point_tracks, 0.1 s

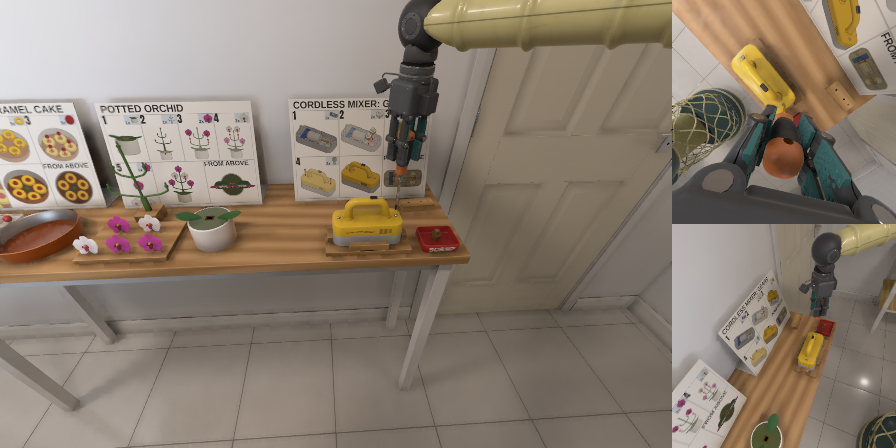R 149 -158 636, 0 78 62, 80 -37 47, 30. Camera 514, 0 -79 -61
0: (412.1, 93.1, 0.561)
1: (394.7, 154.0, 0.624)
2: (410.6, 148.2, 0.648)

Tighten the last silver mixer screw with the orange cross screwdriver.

0: (411.9, 93.4, 0.560)
1: (400.0, 155.2, 0.620)
2: (405.3, 147.9, 0.649)
